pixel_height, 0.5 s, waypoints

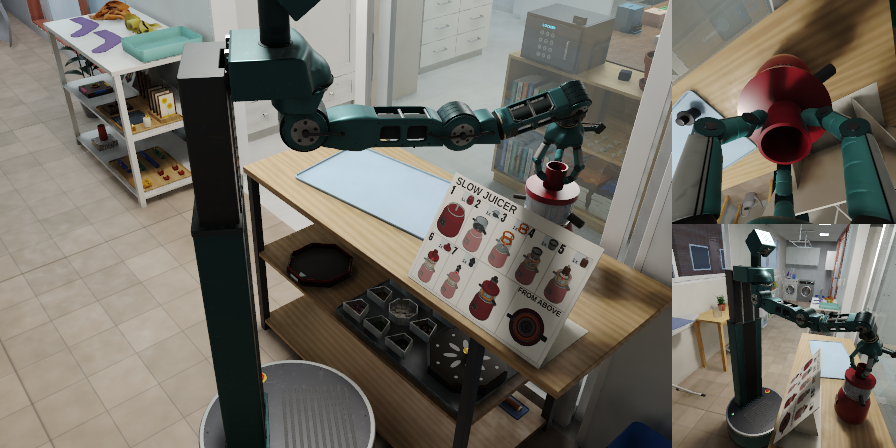R 549 792 1383, 0 100 0, -35 0 -94, 43, tips 0 -30 152, 27 15 152, -26 15 152. Base. Camera 1060, 0 56 83, 100 0 0

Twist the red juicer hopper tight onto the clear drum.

R554176259500500500485t500529486i466476477m533479479
